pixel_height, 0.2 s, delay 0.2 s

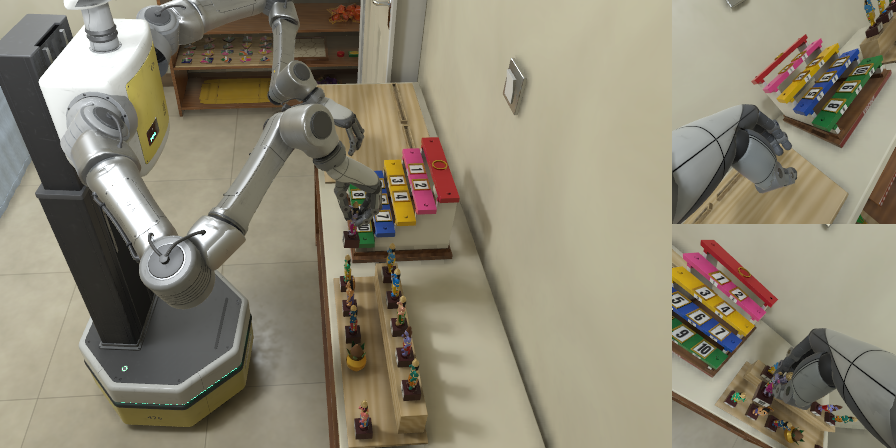R 48 799 883, -8 99 -10, 99 8 6, 8, tips 17 39 134, 25 63 136, 7 62 135, -11 57 132. L 34 943 1312, 20 98 -7, -92 21 34, 27, tips 15 -29 134, 25 -72 135, 6 -73 135, -11 -73 131. Base. Camera 1045, 1 68 73, 100 -1 0

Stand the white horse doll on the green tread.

R361187233498499501492t501512497i499492497m500496498r500500500 L343148102500500500499t500501500i500501500m500501500 B500500500
